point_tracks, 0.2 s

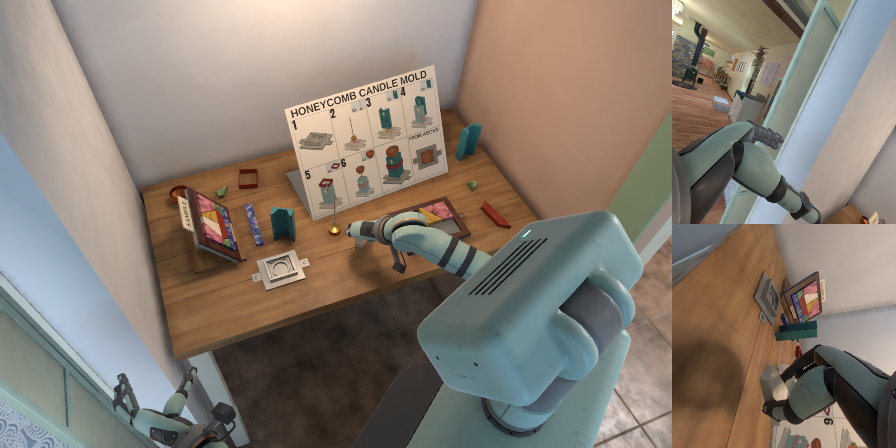R 61 26 1263, 2 10 100, -98 -22 4, 16, tips 13 19 105, 13 58 105, 5 38 53. L -266 228 771, -21 -57 79, 98 -8 21, 81, tips 13 10 103, 18 -89 104, 3 -89 105. Base. Camera 1077, 0 -61 -79
0: (361.5, 229.5, 1.144)
1: (367.0, 235.3, 1.262)
2: (352.6, 232.1, 1.264)
3: (0.013, 0.019, 0.105)
4: (0.013, 0.058, 0.105)
5: (0.005, 0.038, 0.053)
10: (151.1, 450.2, 0.676)
11: (191.5, 371.7, 0.781)
12: (120.8, 380.9, 0.760)
13: (0.013, 0.010, 0.103)
14: (0.018, -0.089, 0.104)
15: (0.003, -0.089, 0.105)
base: (0.000, 0.000, 0.000)

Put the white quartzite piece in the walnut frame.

0: (355.3, 228.2, 1.139)
1: (364.9, 235.0, 1.255)
2: (357.2, 231.7, 1.259)
3: (0.014, 0.034, 0.101)
4: (0.015, 0.045, 0.102)
10: (150.6, 450.0, 0.676)
11: (191.1, 371.5, 0.782)
12: (120.4, 380.8, 0.761)
